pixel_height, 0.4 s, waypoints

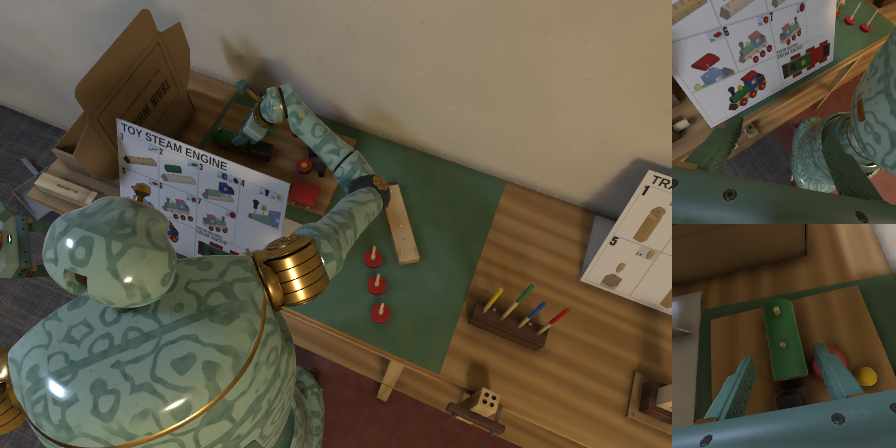R -252 1050 815, -59 78 23, 36 0 93, 62. L -544 913 418, 67 70 24, 34 0 -94, 84. Base. Camera 1131, -1 89 46, 100 1 0

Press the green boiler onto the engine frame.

R234138035501500501500 L066249218 B500500500
